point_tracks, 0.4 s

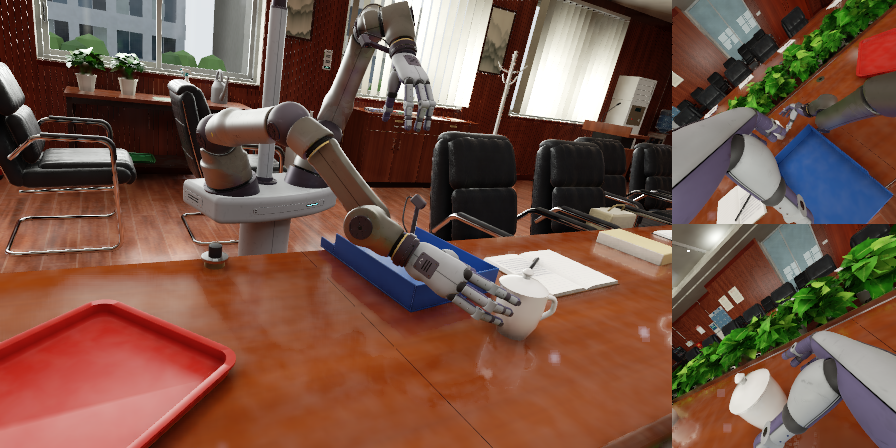R 277 116 792, 84 39 38, 24 35 -90, 106, tips 17 -13 135, 28 115 137, 5 113 138, -17 112 134. L 145 -238 1000, -14 94 33, -37 -35 86, 106, tips 17 12 136, 28 -115 137, 6 -116 138, -18 -116 134. Camera 421, 14 -94 -33
0: (437.7, 263.3, 0.746)
1: (469.3, 271.0, 0.848)
2: (508.0, 304.9, 0.735)
3: (0.017, -0.013, 0.135)
4: (0.028, 0.115, 0.137)
5: (0.005, 0.113, 0.138)
6: (-0.017, 0.112, 0.134)
10: (408.2, 64.0, 0.961)
11: (385.3, 115.2, 1.054)
12: (412.4, 123.4, 0.946)
13: (0.017, 0.012, 0.136)
14: (0.028, -0.115, 0.137)
15: (0.006, -0.116, 0.138)
16: (-0.018, -0.116, 0.134)

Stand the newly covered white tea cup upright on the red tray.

0: (442.6, 265.8, 0.749)
1: (473.6, 273.2, 0.851)
2: (512.7, 307.3, 0.738)
3: (0.017, -0.010, 0.136)
4: (0.028, 0.112, 0.138)
6: (-0.017, 0.113, 0.134)
